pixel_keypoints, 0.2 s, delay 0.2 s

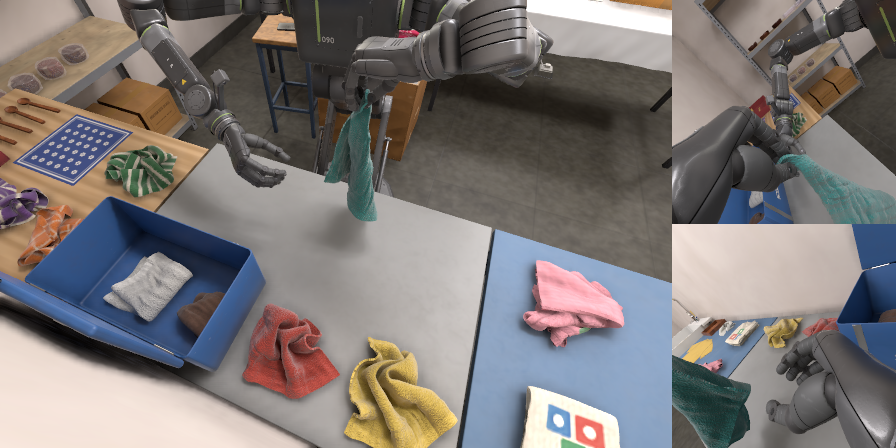R -120 -130 694, 91 30 28, -10 83 -54, 33, tips 15 23 124, 21 71 125, 4 71 125, -13 71 122, -27 73 110. L 48 -217 536, -28 37 89, 81 59 1, 0, tips 14 -39 125, 20 -52 126, 5 -51 126, -13 -48 121, -27 -49 109. Base. Camera 1514, 0 -54 -84

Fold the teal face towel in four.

R388387494445400501441429496t500500500i500501500m500500500r500499500l499500500 L548219500525313507518301510t503475489i499514494m500508496r500500500l500500500 B500500500
